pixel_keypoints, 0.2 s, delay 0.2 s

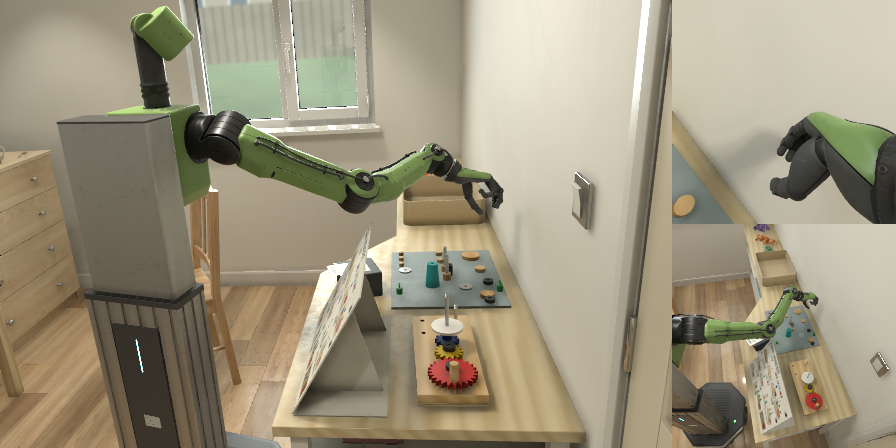R 433 -49 1635, 39 91 11, 92 -40 4, 32, tips 15 23 124, 24 71 125, 6 71 126, -10 41 66. Base. Camera 737, -6 -94 -32

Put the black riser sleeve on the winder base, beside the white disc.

R622446529618510529638504529t500500500i500500500m500500500r500500500 B500500500
